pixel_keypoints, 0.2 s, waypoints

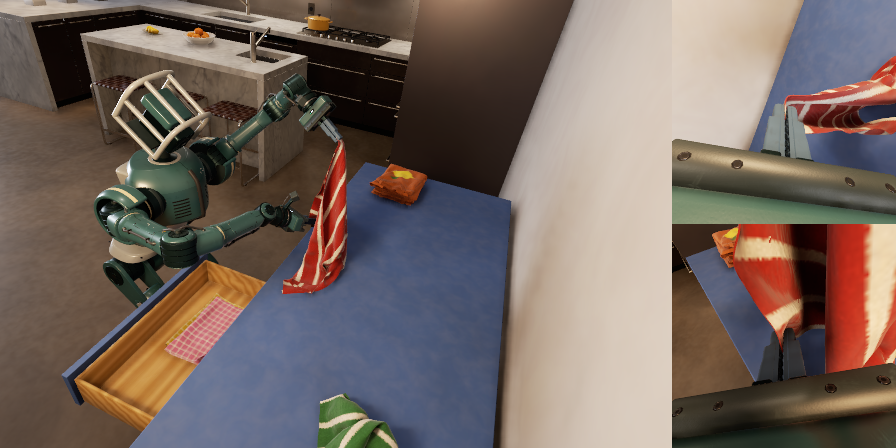R -80 -12 1387, 69 8 72, 63 43 -65, 2. L 3 -268 1236, 63 78 -6, -66 57 49, 2. Base. Camera 1761, 10 -81 -57

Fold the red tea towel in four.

R444485492471490488473492493 L476325500499371497501367502 B500500500
